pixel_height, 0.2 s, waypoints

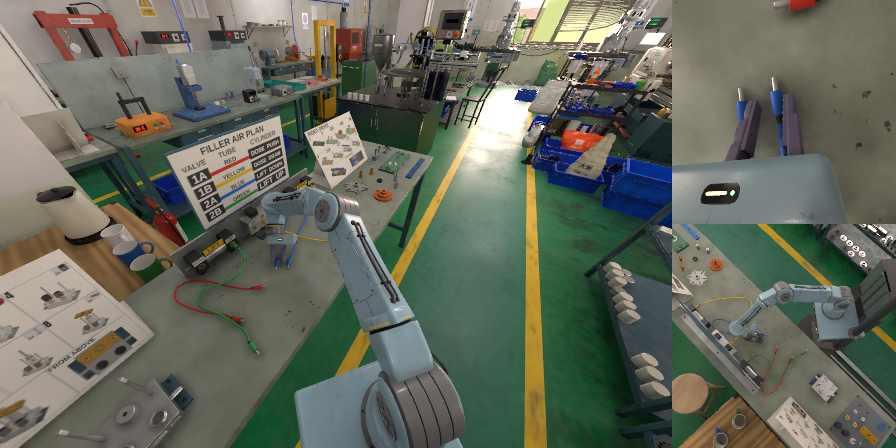R -219 622 515, 1 69 -72, -100 1 0, 26. Camera 641, 0 66 75, 100 0 0

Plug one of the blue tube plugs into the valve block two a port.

R274259015500500500500
